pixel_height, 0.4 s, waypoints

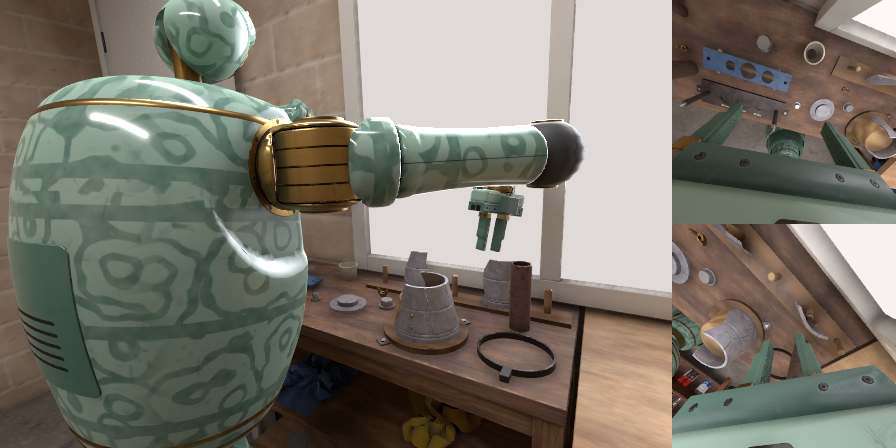R 329 215 737, -20 98 -8, 92 22 33, 32. L -97 88 959, 0 100 0, 84 0 -55, 110. Base. Camera 371, -1 19 98, 100 7 0

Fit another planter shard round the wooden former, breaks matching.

R497244154500447500500 L303192283 B500500500
